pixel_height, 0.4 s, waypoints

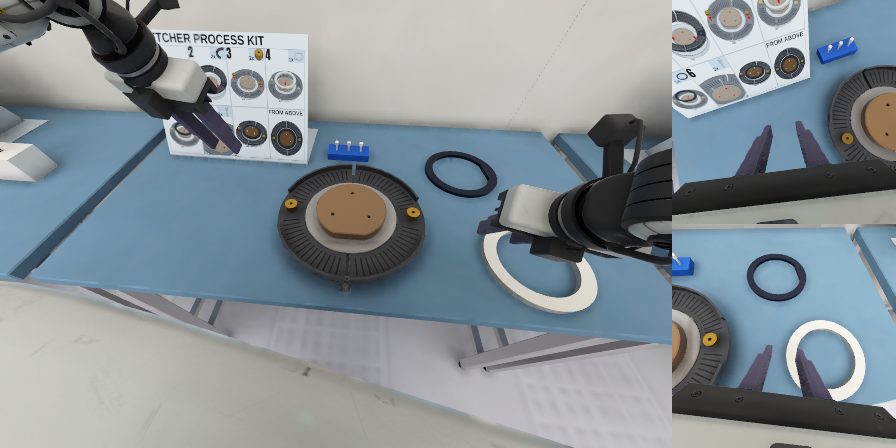R 293 325 231, 19 85 50, 93 1 -37, 44. L -228 259 404, 12 91 39, 96 0 -29, 44. Camera 413, 0 79 61, 100 0 0

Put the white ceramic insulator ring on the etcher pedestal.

R504239070507491496500 L198127170517471498500
